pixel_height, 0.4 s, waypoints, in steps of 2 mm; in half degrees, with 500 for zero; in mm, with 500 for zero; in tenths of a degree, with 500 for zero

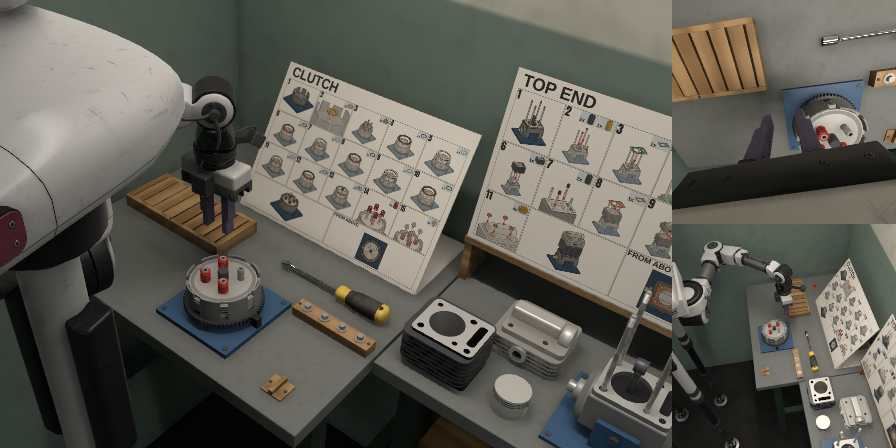R -155 732 983, 0 100 -1, 85 0 -52, 30. Base. Camera 1643, 4 59 80, 100 -6 0

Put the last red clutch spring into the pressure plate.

R214181443501523500500 B500500500
